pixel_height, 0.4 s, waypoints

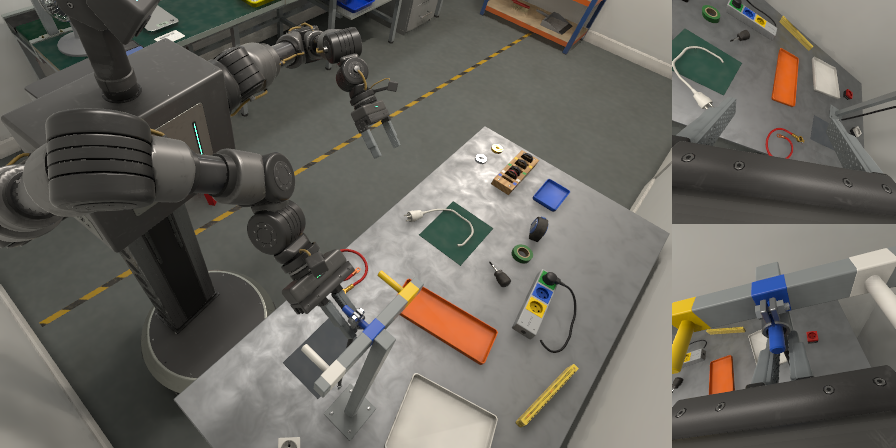R 79 645 264, 63 51 -59, -68 0 -73, 12. L 193 747 808, 49 59 -64, -55 -36 -75, 110. Base. Camera 1087, 6 80 59, 100 -8 0

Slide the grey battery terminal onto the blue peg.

R352326442500500500488 L385147339 B500500500
